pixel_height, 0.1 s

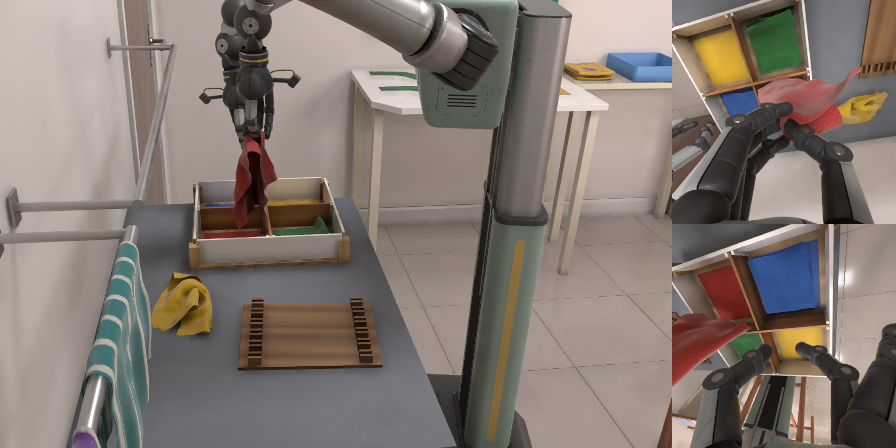R -207 601 1670, 14 97 -21, -1 21 98, 26, tips 0 -22 145, 23 103 129, 0 21 147, -23 103 129. L -159 508 1482, 1 100 2, -14 2 -99, 0, tips 0 9 144, 23 1 145, 0 -9 147, -23 1 145. Base. Camera 800, 1 44 90, 100 -3 0

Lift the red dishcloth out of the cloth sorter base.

R244141200500500500501t500500500i500500500m500501501r500500500 L261120315499511500499t500495498i500501499m500506498r500500500 B500500500
